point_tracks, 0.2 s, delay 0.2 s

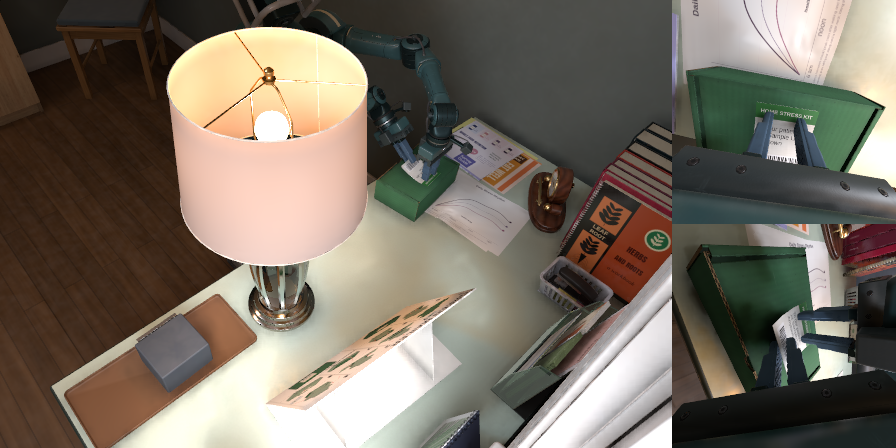R 219 -191 1565, 55 81 22, 56 -16 -82, 9. L 272 -148 1544, -5 66 75, -67 53 -52, 28. Base. Camera 1136, 5 -66 -75
0: (387.7, 124.1, 1.539)
1: (405.9, 159.8, 1.576)
2: (412.3, 157.3, 1.553)
10: (436.4, 140.2, 1.455)
11: (423.6, 176.3, 1.532)
12: (433.0, 168.4, 1.557)
base: (0.000, 0.000, 0.000)

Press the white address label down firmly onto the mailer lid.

0: (383.5, 117.0, 1.533)
1: (401.2, 153.2, 1.571)
2: (408.4, 150.3, 1.546)
10: (436.6, 141.3, 1.458)
11: (423.6, 177.2, 1.535)
12: (433.1, 169.3, 1.560)
